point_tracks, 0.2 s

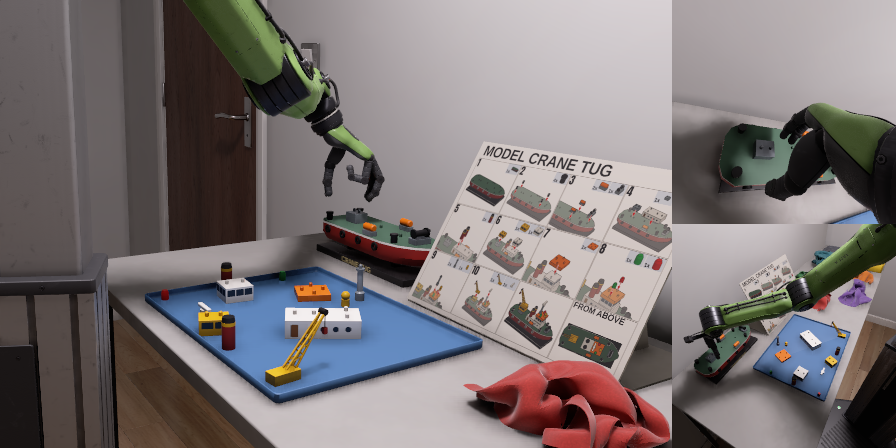R 27 -64 1496, -11 96 24, 99 9 12, 66, tips 15 6 124, 24 87 125, 6 87 125, -10 40 66. Base. Camera 397, 2 -98 -22
0: (355.3, 132.2, 1.467)
1: (327.1, 189.2, 1.491)
2: (369.1, 193.1, 1.501)
3: (0.015, 0.006, 0.124)
4: (0.024, 0.087, 0.125)
5: (0.006, 0.087, 0.125)
6: (-0.010, 0.040, 0.066)
base: (0.000, 0.000, 0.000)

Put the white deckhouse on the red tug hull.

0: (353.3, 132.9, 1.457)
1: (323.3, 188.8, 1.488)
2: (365.7, 195.2, 1.485)
5: (0.006, 0.088, 0.125)
